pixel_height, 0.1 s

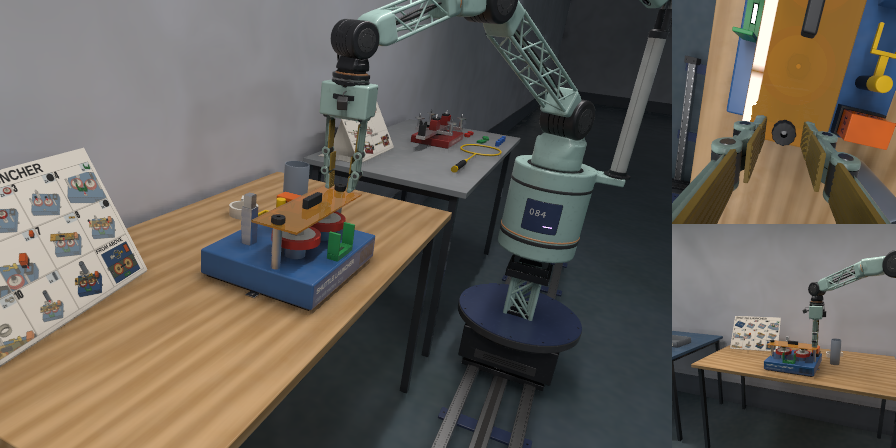R 48 378 1297, 0 100 0, -93 0 36, 45. Base. Camera 570, 3 36 93, 100 -9 0

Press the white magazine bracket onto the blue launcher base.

R340174204 B500500500
